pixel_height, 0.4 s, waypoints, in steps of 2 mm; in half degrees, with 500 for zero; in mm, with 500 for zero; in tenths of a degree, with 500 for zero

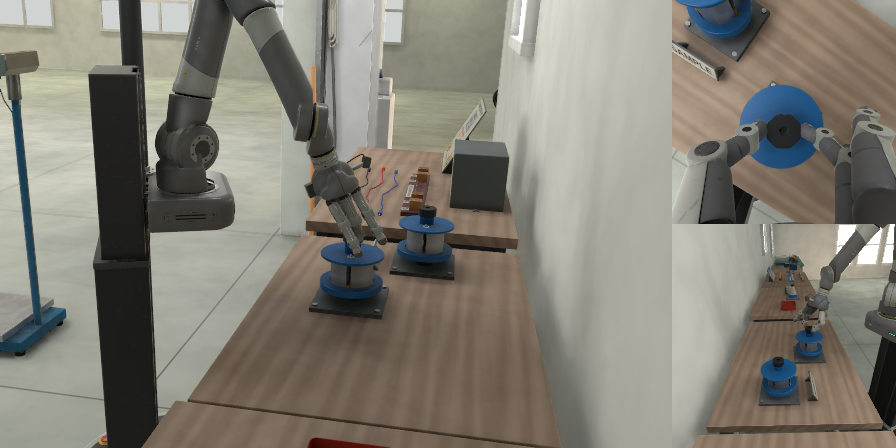R 57 509 1535, 37 92 11, 35 -3 -94, 40, tips 0 -33 175, 30 102 174, 0 30 178, -30 96 176. Base. Camera 1508, 1 31 95, 100 -4 0

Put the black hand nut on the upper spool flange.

R351230499500542500485t500521493i500506496m500469488r500500500 B500500500
